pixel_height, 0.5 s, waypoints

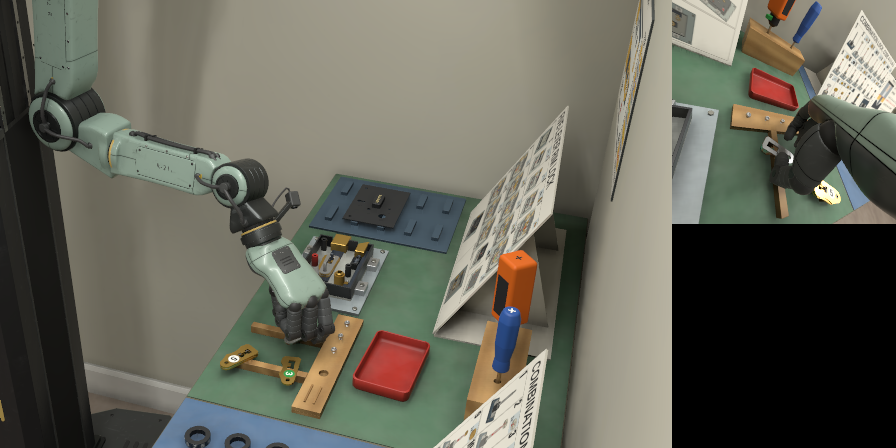R -24 877 1107, 1 100 -2, 67 -3 -74, 13, tips 22 34 128, 23 79 130, 8 53 90, -13 49 80. Base. Camera 899, 2 52 86, 100 -4 0

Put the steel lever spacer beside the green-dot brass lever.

R299337014500499499499t500501500i500499500m500500500r500500500 B500500500
